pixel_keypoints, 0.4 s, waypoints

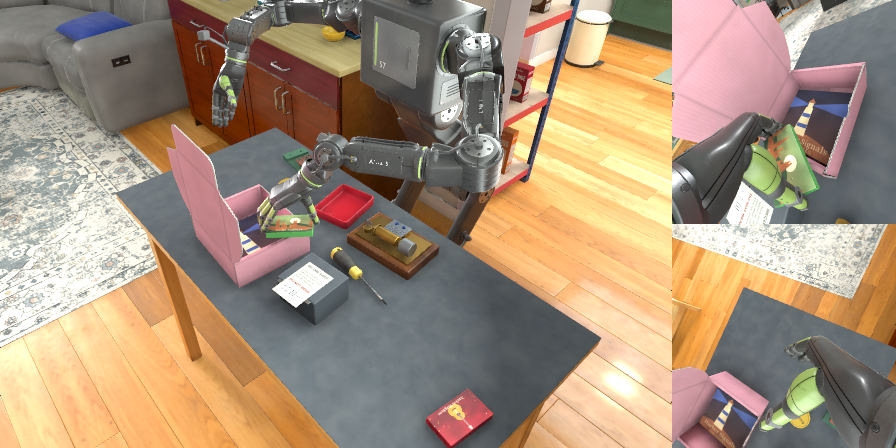R -308 -308 1418, 11 97 -22, -57 24 78, 96, tips 16 -12 123, 21 106 124, 4 107 125, -13 107 121, -28 105 102. L -110 -7 1200, 2 77 64, 100 -2 -1, 96, tips 15 15 122, 21 -105 124, 4 -104 126, -12 -105 122, -28 -101 104. Base. Camera 898, -1 -76 -65

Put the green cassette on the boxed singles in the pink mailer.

R386276500t500500500i500500500m500500501r500500500l500500500 L408406550434458562393478531t498485503i500508502m500508501r501504501l500500500 B500500500
